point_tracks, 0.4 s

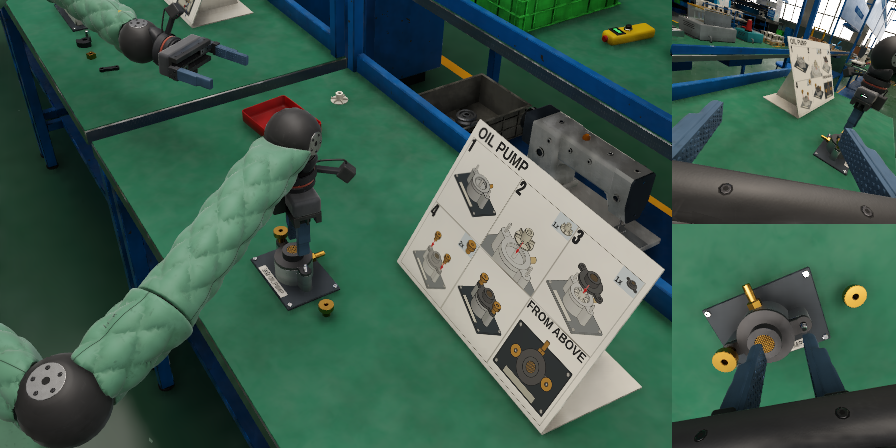R -64 27 1339, 1 78 63, 37 58 -72, 36. L -217 -300 1537, 87 35 -34, -48 52 -71, 110. Camera 966, -1 -78 -63
0: (294.6, 181.9, 1.263)
1: (292.1, 229.4, 1.359)
2: (303.2, 249.0, 1.319)
10: (174.5, 52.4, 1.577)
11: (204.1, 82.6, 1.491)
12: (242.7, 57.3, 1.583)

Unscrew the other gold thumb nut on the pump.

0: (284.0, 171.7, 1.287)
1: (295.5, 219.2, 1.382)
2: (279.8, 237.8, 1.343)
10: (174.6, 52.7, 1.578)
11: (204.1, 82.8, 1.492)
12: (242.7, 57.5, 1.584)
